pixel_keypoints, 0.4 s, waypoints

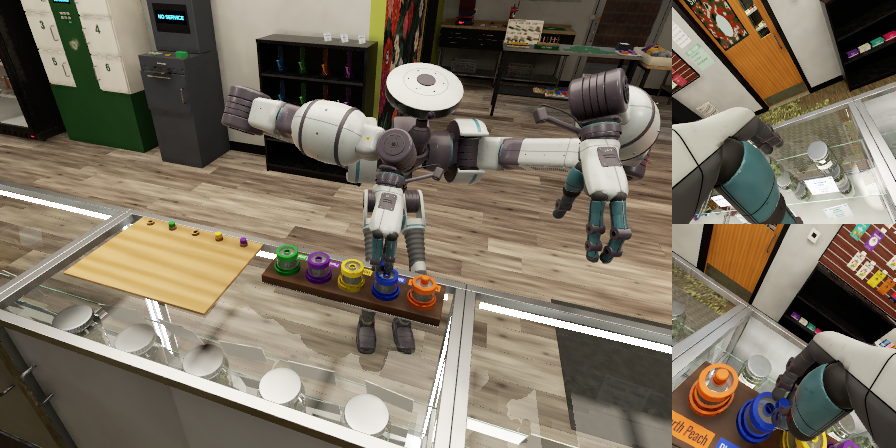R 110 85 911, -4 86 51, -32 47 -82, 8, tips 22 42 153, 34 70 154, 9 72 154. L 460 12 762, -2 84 54, -1 -54 84, 119, tips 21 14 152, 30 -130 154, 6 -130 154. Base. Camera 678, 2 -84 -54

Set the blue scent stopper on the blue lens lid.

R557492502552556498550563506t502509498i499496499m500495498 L763423500 B500500500
